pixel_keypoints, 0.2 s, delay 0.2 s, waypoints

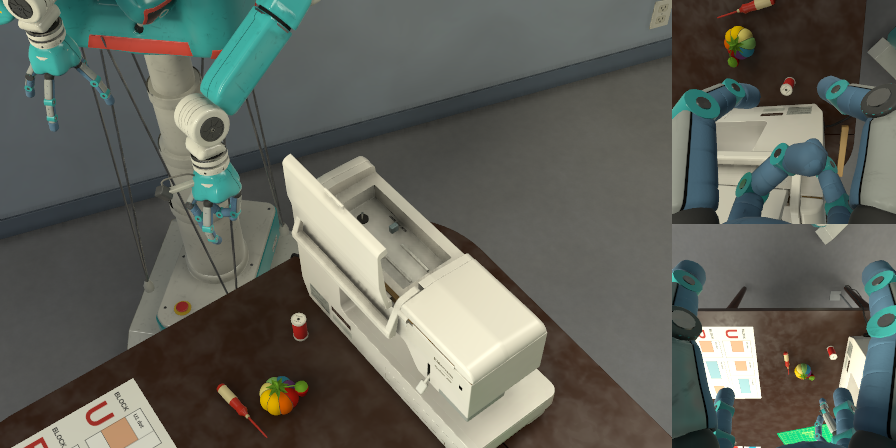R -459 -221 1667, 6 64 77, 98 11 -17, 126, tips 0 -73 123, 72 0 123, 0 72 123, -72 0 123. L -189 3 1652, 10 78 62, -94 -14 32, 9, tips 0 40 123, 31 0 123, 0 17 79, -32 0 124. Camera 1595, -6 -64 -77

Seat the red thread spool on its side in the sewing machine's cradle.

R215225500 L374481567403553560413554557t500500499i500500500m500500500r500500500
